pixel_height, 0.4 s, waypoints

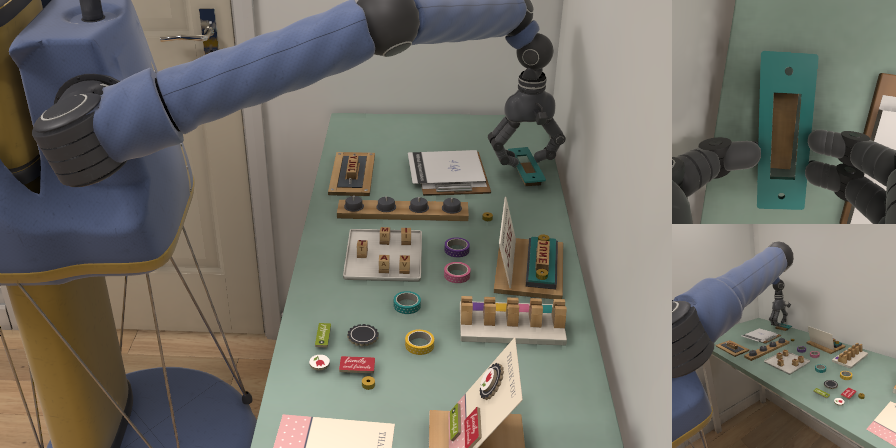R 399 951 1754, 0 100 0, -100 0 -8, 40, tips 0 -32 159, 15 30 160, -15 30 160. Base. Camera 985, -2 53 85, 100 4 0

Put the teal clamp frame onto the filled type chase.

R517150060500501500485t500503498i500497499m500497499 B500500500
